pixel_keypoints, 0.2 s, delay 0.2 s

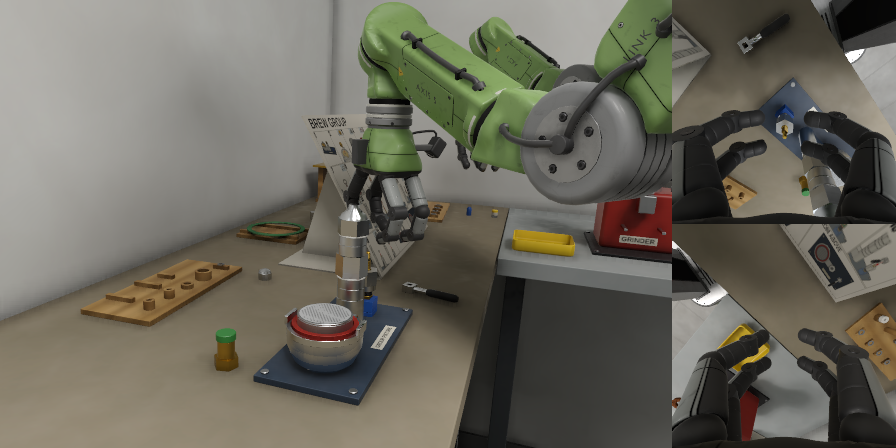R 314 -131 1137, -3 97 22, -47 -21 85, 31, tips 18 -23 146, 18 24 147, -18 24 147, -18 -24 147. L 64 21 709, -3 97 23, 44 22 -87, 38, tips 19 27 131, 18 -27 131, -18 -27 131, -18 27 130. Base. Camera 287, 3 -97 -22

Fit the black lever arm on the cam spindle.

R648324500652411498634406502t500500500i500500500m500500500r500500500 L574389539576525534563510538t500500500i500499500m500500500r500499500 B500500500
